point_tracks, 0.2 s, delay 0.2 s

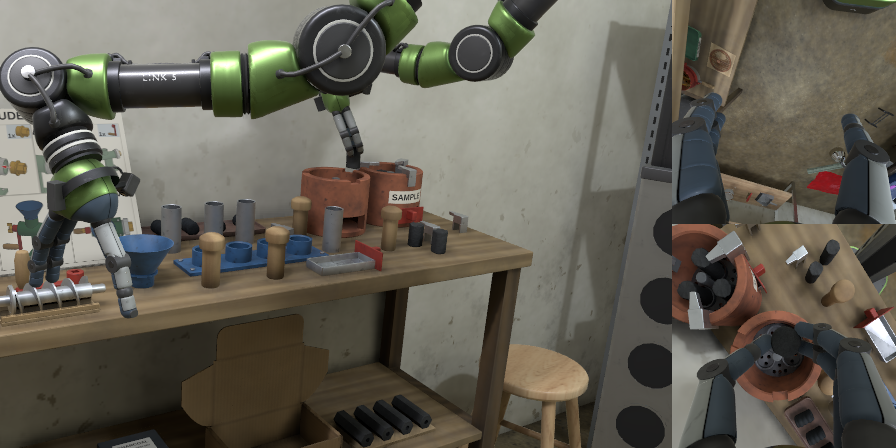R 39 -171 1639, 34 91 23, 7 22 -97, 23, tips 0 -20 144, 12 20 146, -12 21 146. L -294 75 857, -7 96 26, 84 20 -51, 126, tips 0 75 145, 12 -74 147, -12 -74 147. Base. Camera 457, 8 -96 -26
0: (334.0, 95.5, 1.612)
1: (351.5, 145.4, 1.660)
2: (353.4, 147.7, 1.618)
3: (0.000, -0.020, 0.144)
4: (0.012, 0.020, 0.146)
5: (-0.012, 0.021, 0.146)
10: (81.6, 187.3, 0.826)
11: (126.4, 303.6, 0.820)
12: (43.8, 272.5, 0.894)
13: (0.000, 0.075, 0.145)
14: (0.012, -0.074, 0.147)
15: (-0.012, -0.074, 0.147)
base: (0.000, 0.000, 0.000)

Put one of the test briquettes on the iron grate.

0: (333.3, 97.0, 1.628)
1: (350.6, 147.0, 1.669)
2: (351.3, 148.6, 1.641)
3: (0.000, -0.007, 0.139)
4: (0.012, 0.008, 0.143)
5: (-0.012, 0.010, 0.142)
10: (81.8, 187.3, 0.825)
11: (126.7, 303.7, 0.819)
12: (44.0, 272.5, 0.894)
